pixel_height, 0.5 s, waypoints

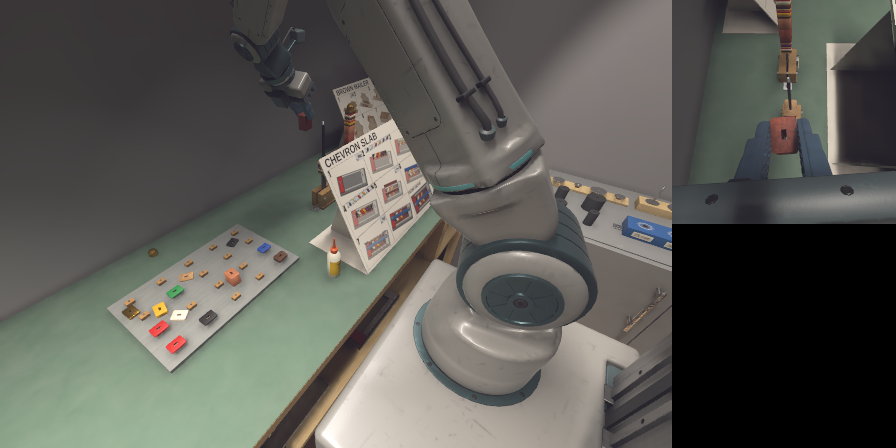R -75 251 759, 31 79 53, 86 0 -51, 22. Base. Camera 562, 1 62 78, 100 -1 0

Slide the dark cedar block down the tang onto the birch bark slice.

R314105318501513500490 B500500501
